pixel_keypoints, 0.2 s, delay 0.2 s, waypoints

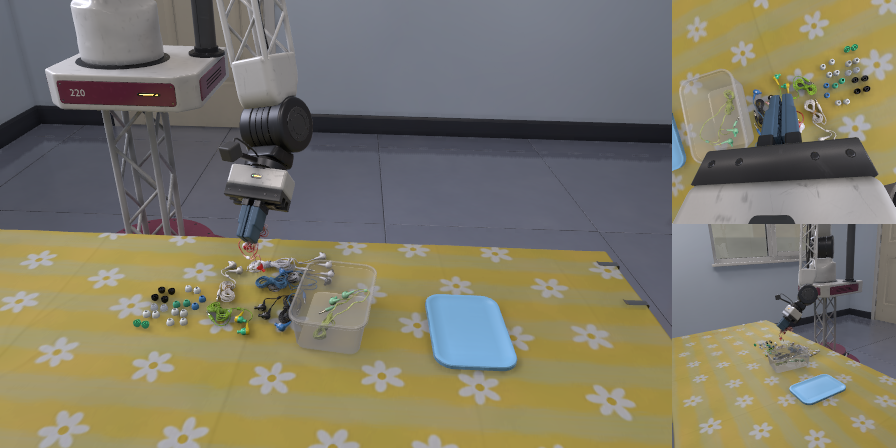R -138 14 846, -21 94 -26, -96 -15 23, 1. Camera 558, 2 -87 -49

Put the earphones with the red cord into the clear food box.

R467378451454485450444483449
